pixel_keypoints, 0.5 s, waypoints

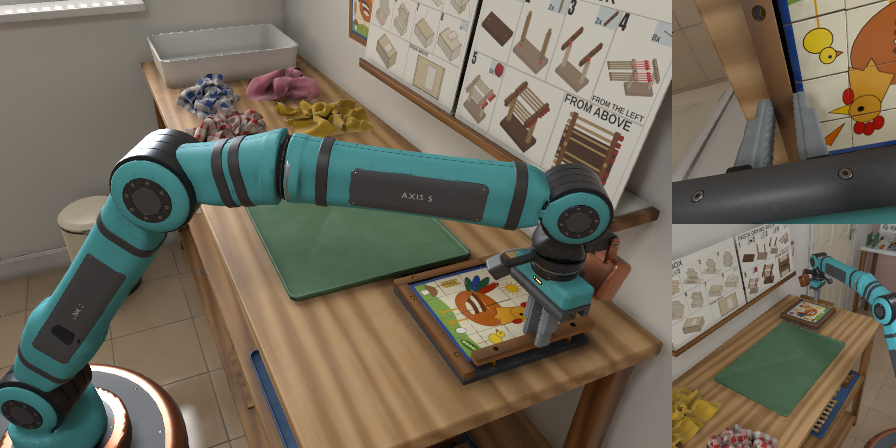R 300 162 830, 0 84 54, -36 -51 78, 17. Camera 646, 0 -84 -55

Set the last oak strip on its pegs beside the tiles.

R714568505704672507690651503
